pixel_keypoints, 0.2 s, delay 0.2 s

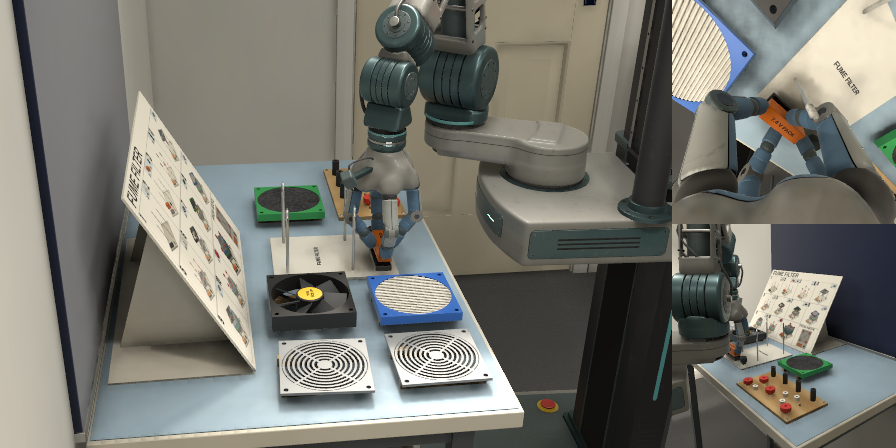R 75 23 1436, -2 90 44, -12 -44 89, 58, tips 0 -40 156, 17 0 157, 0 37 157, -17 0 157. Base. Camera 696, 1 -90 -44

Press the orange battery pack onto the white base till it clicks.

R546420501546535506540509497t500542477i449501447m500442454r552500445 B500500500
